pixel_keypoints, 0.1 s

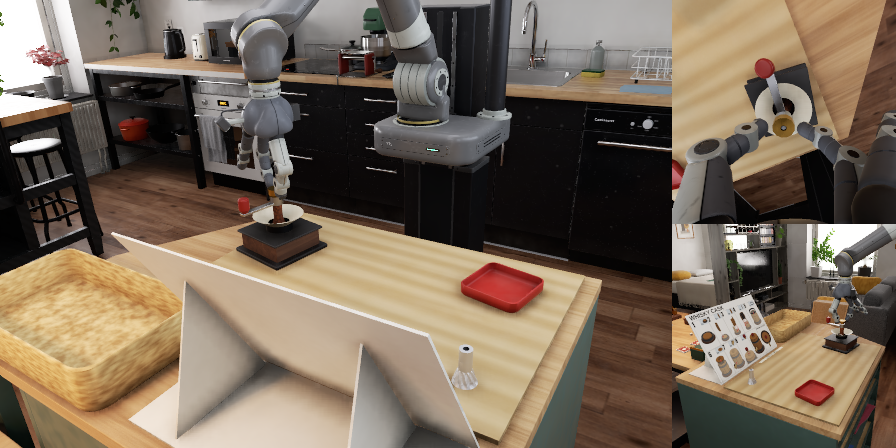R -124 -83 1118, 5 91 41, -43 -35 83, 39, tips 0 -34 175, 30 124 158, 0 28 177, -30 124 158. Base. Camera 534, -6 -91 -41

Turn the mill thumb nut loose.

R432354502444448500433434504t500499500i500501499m500504501r500501499 B500500500
